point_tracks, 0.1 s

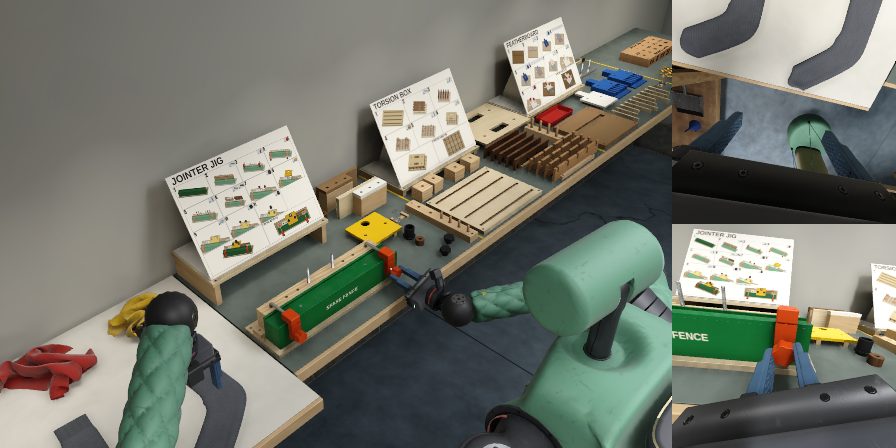R 175 140 1897, -70 -41 58, 67 -65 35, 26. L -273 328 1267, 3 82 57, 72 -42 56, 110. Base. Camera 1264, -3 -82 -58
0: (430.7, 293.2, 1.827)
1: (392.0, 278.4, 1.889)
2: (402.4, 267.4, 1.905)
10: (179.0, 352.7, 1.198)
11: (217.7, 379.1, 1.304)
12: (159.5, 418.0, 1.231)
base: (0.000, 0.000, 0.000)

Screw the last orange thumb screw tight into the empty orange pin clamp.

0: (430.7, 293.6, 1.828)
1: (393.6, 275.0, 1.887)
2: (400.9, 271.4, 1.908)
10: (179.2, 352.8, 1.199)
11: (217.8, 379.1, 1.304)
12: (159.6, 418.1, 1.231)
